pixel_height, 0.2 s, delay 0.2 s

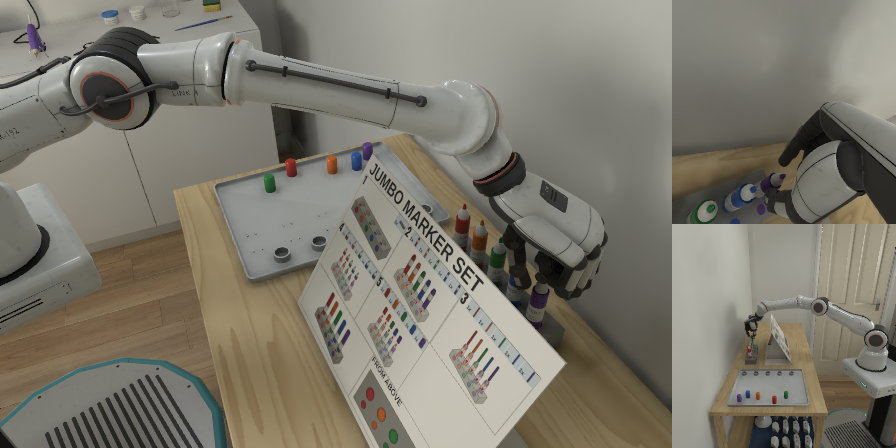R 267 583 549, 3 100 -1, 92 -3 -38, 20, tips 21 37 177, 22 96 178, 9 60 103, -14 58 91, -30 56 82. Base. Camera 715, -4 64 77, 100 6 0

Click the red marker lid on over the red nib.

R546274147500500500501t500500499i500499500m500501502r500500503l500500502
